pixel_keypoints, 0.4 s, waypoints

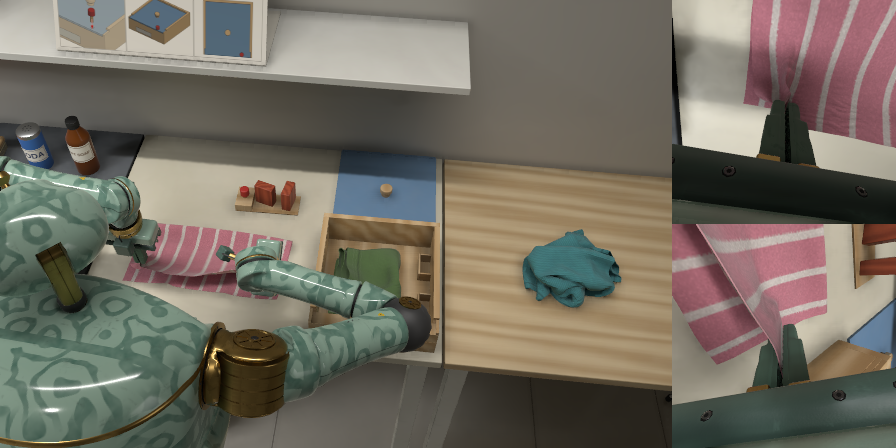R -132 90 1445, 6 3 100, 12 -99 2, 2. L -416 70 1430, -1 55 83, 99 13 -7, 2. Base. Camera 1213, 2 -64 -77

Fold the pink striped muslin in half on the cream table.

R429566501437567501439557501 L292504502309550502302549502
